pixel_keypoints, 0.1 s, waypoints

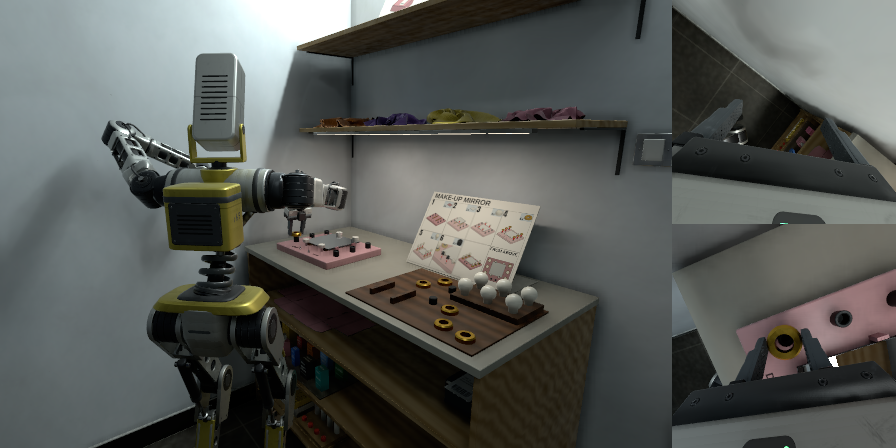R -177 34 1723, -14 87 46, 86 -13 50, 47. L -563 -16 1539, -29 88 37, 47 -20 86, 110. Base. Camera 493, -1 -97 -22

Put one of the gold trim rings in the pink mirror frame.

R463475502454512504465509500 L362451500370488500344497499 B500500500
